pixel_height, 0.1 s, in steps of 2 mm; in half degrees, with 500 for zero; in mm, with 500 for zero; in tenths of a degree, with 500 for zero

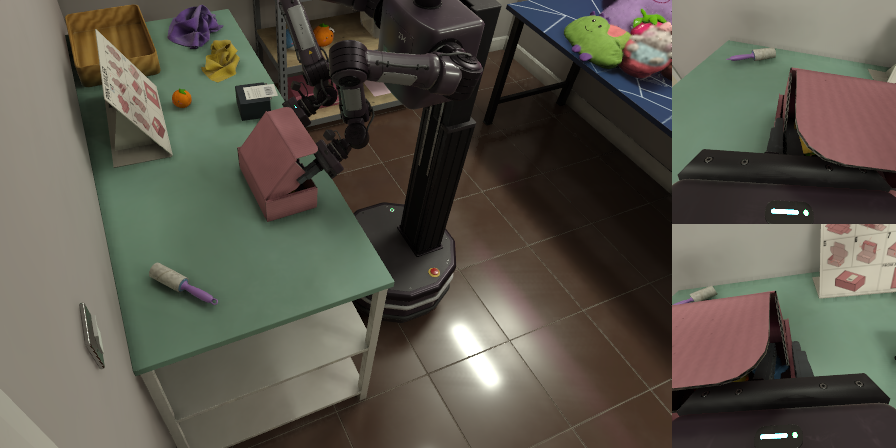R -160 1105 1373, -81 47 -36, -39 3 92, 22. L -59 1104 1156, -78 48 -39, -46 -4 88, 2. Base. Camera 2015, 3 75 66, 100 -4 0

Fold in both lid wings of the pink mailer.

R274128458 L299177455500500501498 B500500500
